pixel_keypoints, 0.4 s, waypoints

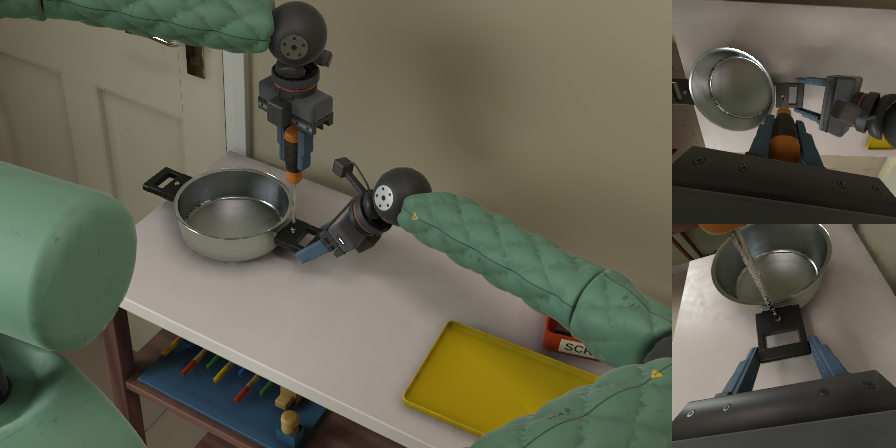R -32 31 1444, -63 34 70, 49 -53 69, 66. L -64 -105 1359, -4 78 63, 75 44 -49, 28. Base. Camera 972, 4 -78 -62

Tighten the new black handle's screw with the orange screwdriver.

R527489500468546503491507498 L458296499462401504453393495 B500500500
